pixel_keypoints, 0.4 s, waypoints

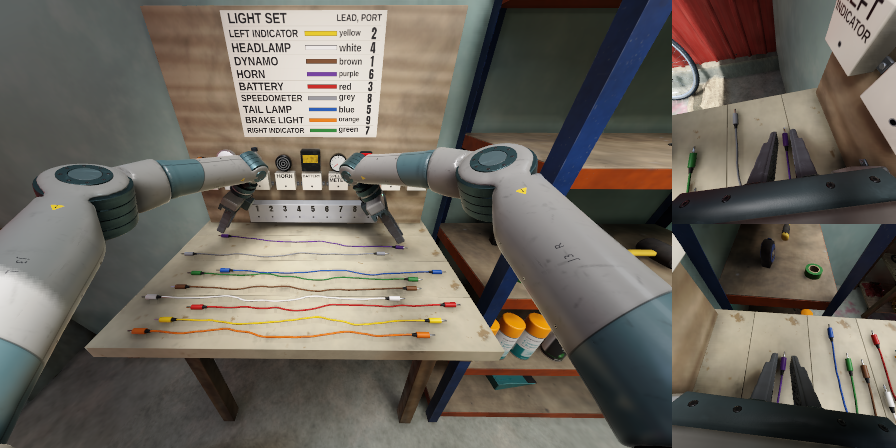R 200 39 714, 57 74 36, -11 51 -85, 23. L -383 8 766, -56 65 52, 10 -57 82, 22. Base. Camera 449, 0 -86 -51

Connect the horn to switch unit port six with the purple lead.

R542487524560523521561534522 L402477525393507523388518525 B500500500
